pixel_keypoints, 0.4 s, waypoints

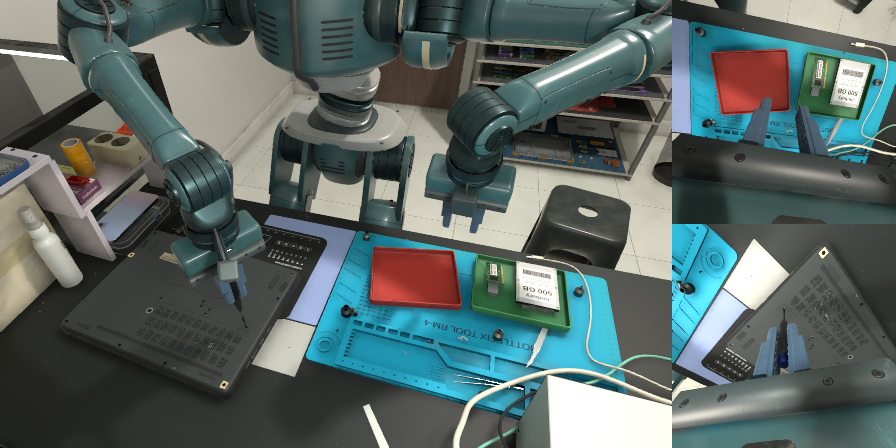R -154 101 639, 4 73 68, -80 44 -42, 10. L 195 -4 661, 13 55 83, 93 22 -29, 31. Base. Camera 625, -3 -74 -67

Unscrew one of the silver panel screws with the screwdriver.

R381517505400593506398609503 L633420500 B500500500
